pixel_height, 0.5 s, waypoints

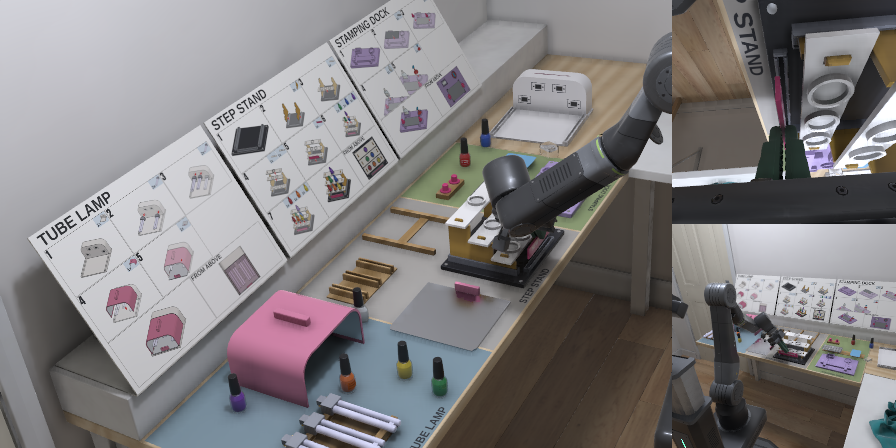R 268 993 1596, 31 80 51, -85 0 53, 3. Base. Camera 1063, -6 50 86, 99 12 0

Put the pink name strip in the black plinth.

R536236057500502500497 B500500500
